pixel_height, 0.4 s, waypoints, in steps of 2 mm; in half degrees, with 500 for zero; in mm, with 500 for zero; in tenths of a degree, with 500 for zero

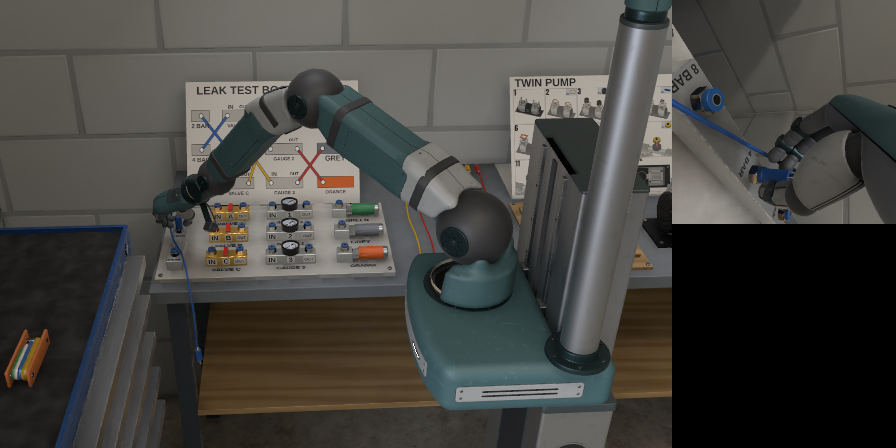R -345 929 1548, 1 82 57, -100 -4 8, 18, tips 15 31 125, 24 64 125, 7 63 125. Base. Camera 1797, 0 52 86, 100 0 0

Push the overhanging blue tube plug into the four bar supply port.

R177220435499500500508t500496500i500504500m499504501 B500500500
